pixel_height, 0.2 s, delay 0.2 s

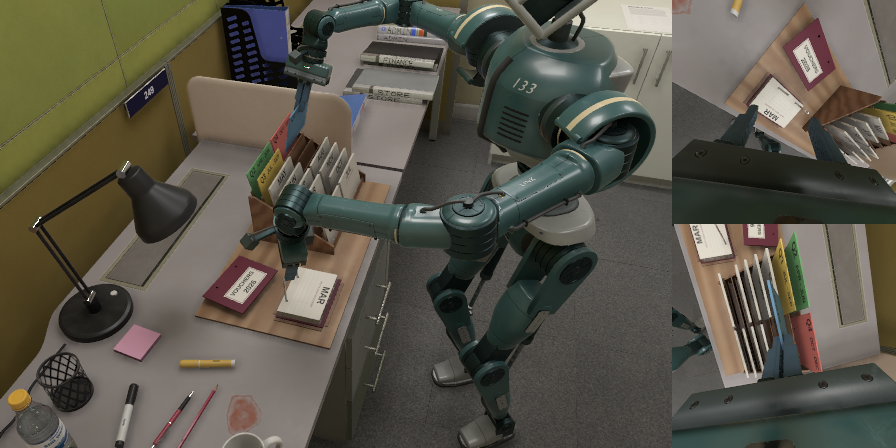R -107 732 1274, -27 93 -25, -94 -19 29, 2. L -118 818 804, -16 94 30, -22 -33 92, 70. Base. Camera 1047, -1 67 74, 100 2 0

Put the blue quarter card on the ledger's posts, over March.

R307126310510499532498 L285258229 B500500500
